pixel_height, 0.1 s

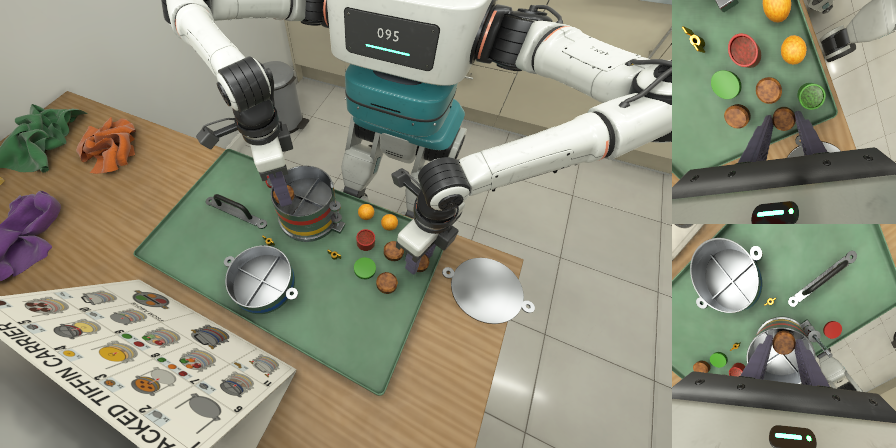R -156 556 423, 0 100 0, -29 0 96, 42. L 129 652 298, 1 100 0, 71 0 70, 42. Base. Camera 679, -6 85 52, 100 7 0

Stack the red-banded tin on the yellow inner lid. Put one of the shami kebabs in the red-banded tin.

R282190121500500500498 L419258027500500500498 B500500500
